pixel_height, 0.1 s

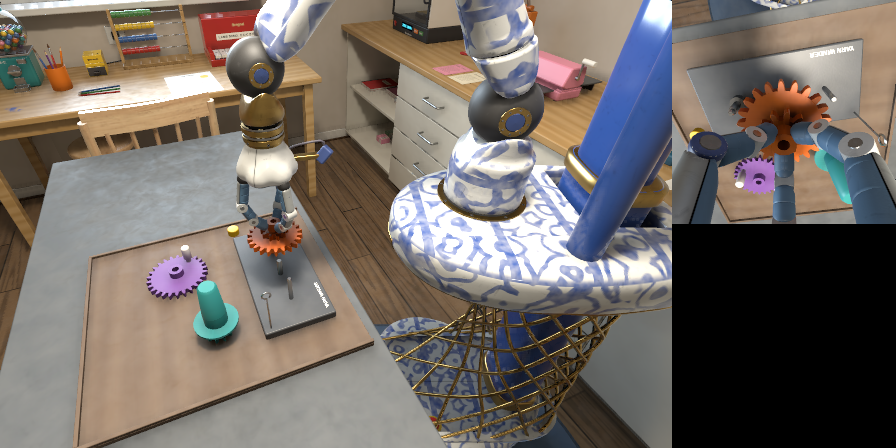R -104 417 525, 0 100 -1, -28 -1 -96, 14, tips 0 -15 146, 13 7 145, -13 8 146. Base. Camera 570, 0 63 78, 100 0 0

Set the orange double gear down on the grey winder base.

R275233122500500500501t500524486i470484477m529482477 B500500500
